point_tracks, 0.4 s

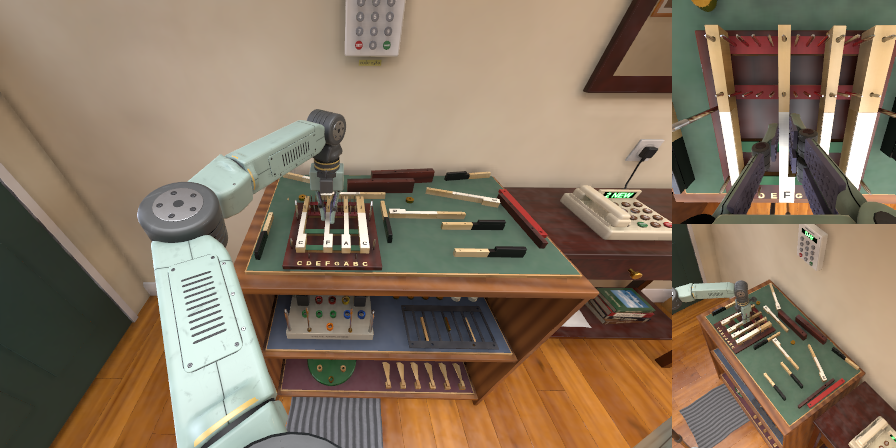R -23 -28 740, -1 77 63, 100 2 -1, 12. Base. Camera 519, 0 -77 -64
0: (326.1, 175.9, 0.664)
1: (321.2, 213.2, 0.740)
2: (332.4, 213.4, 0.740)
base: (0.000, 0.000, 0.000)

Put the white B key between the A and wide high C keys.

0: (326.1, 175.8, 0.665)
1: (318.6, 213.2, 0.741)
2: (335.0, 213.5, 0.740)
